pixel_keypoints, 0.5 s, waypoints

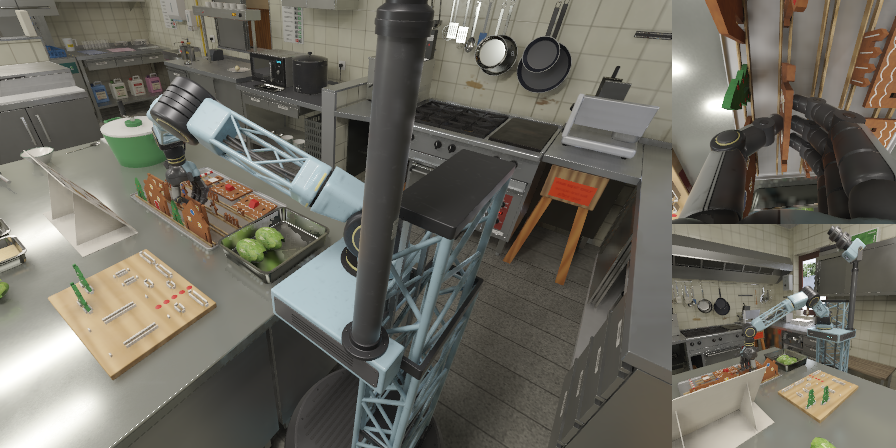R -566 -87 1339, 3 77 63, 62 -51 59, 3, tips 0 -11 175, 30 15 179, 0 15 179, -30 15 179. Base. Camera 794, 3 -82 -57

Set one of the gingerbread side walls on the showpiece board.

R345416488354457491356456486t500511496i500493497m500493497r500492497 B500500500
